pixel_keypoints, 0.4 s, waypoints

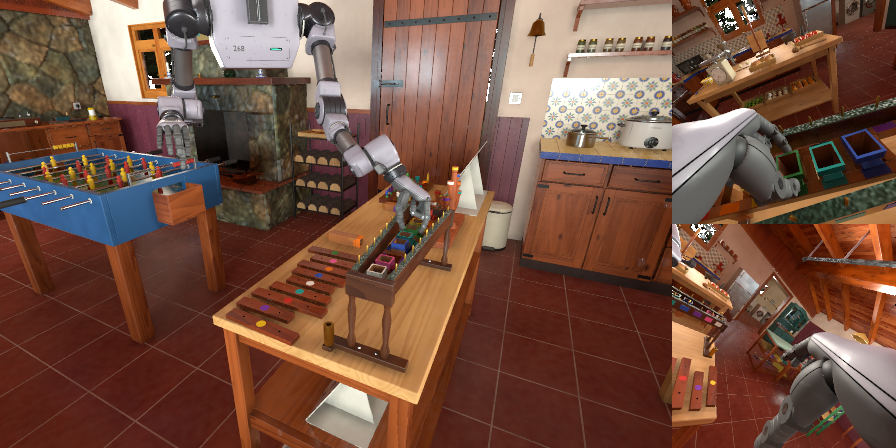R -421 -179 983, 16 98 -11, 40 -17 -90, 96, tips 15 -12 123, 26 105 124, 5 106 125, -16 106 122, -40 102 103. L 205 8 956, -7 98 16, -96 -11 27, 21, tips 14 -22 124, 23 -70 126, 5 -45 64, -12 -42 57, -28 -39 52. Base. Camera 574, -1 -92 -38

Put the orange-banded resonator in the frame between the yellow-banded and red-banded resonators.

Rt500500500r500500500 L580435499566500500585503498t501503500i500496500m500501509r500502507l500501505 B500500500
